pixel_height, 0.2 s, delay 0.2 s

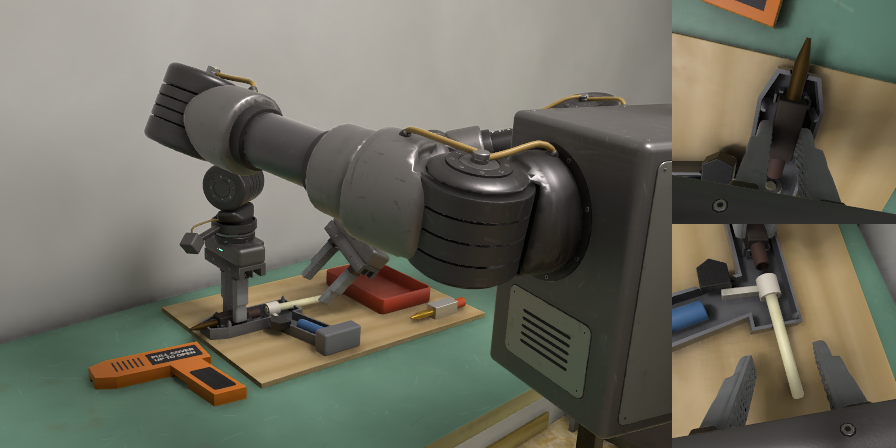R -13 491 1237, -63 78 2, -49 -41 77, 51. L -143 509 1160, 0 100 0, -59 0 80, 21. Base. Camera 548, 1 30 95, 100 -3 0

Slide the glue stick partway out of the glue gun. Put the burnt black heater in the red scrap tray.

R275291058453538516500 L233310038500500500479 B500500500
